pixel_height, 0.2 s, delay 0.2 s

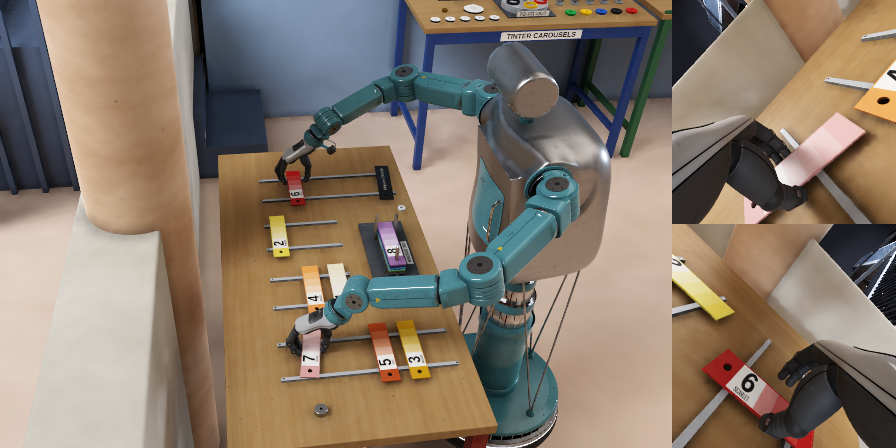R -99 1291 1903, 0 100 0, -99 0 -15, 51, tips 15 14 124, 21 79 125, 4 80 126. L -29 1318 1212, 0 100 -1, 100 0 0, 41, tips 15 -18 125, 21 -73 126, 4 -74 125. Base. Camera 1333, 2 61 79, 100 -2 0

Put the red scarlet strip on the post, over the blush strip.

R294178042500500500501t500500500i500500500m500500500 L310346018500500500484t501481496i499513497m500506498
